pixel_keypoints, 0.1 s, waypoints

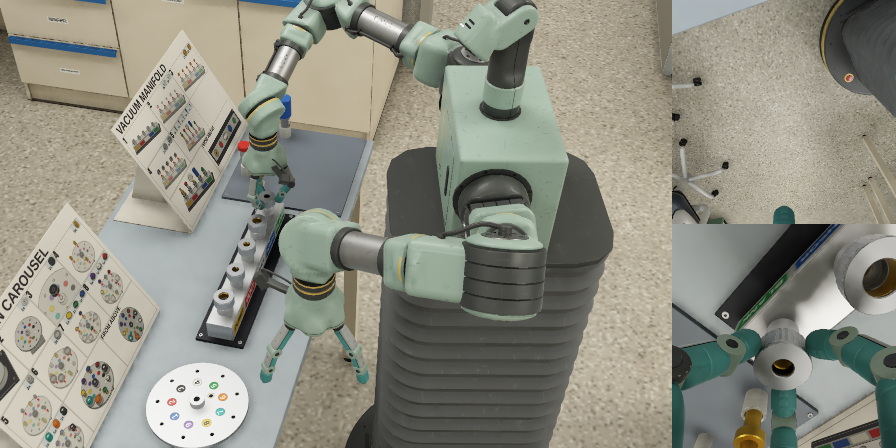R -153 -60 1891, -1 73 68, -100 0 -2, 34, tips 0 -25 147, 21 12 147, -22 13 147. L -32 196 1299, -1 73 68, 0 -68 73, 142, tips 0 82 147, 71 -41 147, -71 -41 147. Base. Camera 2190, 1 -73 -68

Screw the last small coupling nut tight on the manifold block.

R428395500438461497422455502t500515494i482489490m520489490 L477611500 B500500500
